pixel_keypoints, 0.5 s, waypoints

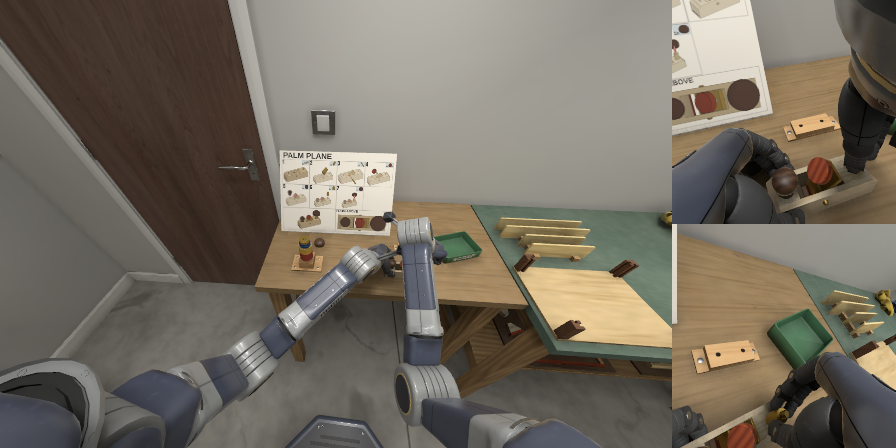R 258 120 697, -1 73 68, 82 -38 42, 8, tips 15 36 124, 24 58 125, 6 59 125, -10 40 58, -21 40 53. L 177 141 722, 53 63 57, -3 69 -72, 32, tips 15 -23 124, 24 -70 125, 6 -70 125, -10 -43 56, -22 -42 51. Base. Head 6 43. Camera 625, 0 -73 -68

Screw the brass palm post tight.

R593515500580562490582549508t500498500i500504500m500504500r500500501l500499501 L538533503554572510552558495t502467488i498517495m499515495r500500500l500500500 B500500500 E500500
